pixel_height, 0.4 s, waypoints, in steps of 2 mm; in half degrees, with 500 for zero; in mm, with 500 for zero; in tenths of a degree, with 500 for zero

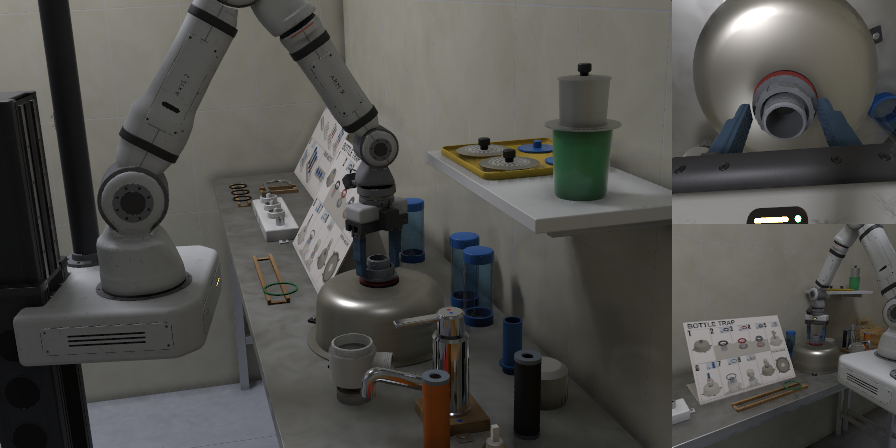R 54 508 1460, -1 100 0, 80 1 60, 68. Base. Camera 1450, -1 28 96, 100 5 0

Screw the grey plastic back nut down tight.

R377264471500494500500 B500500500
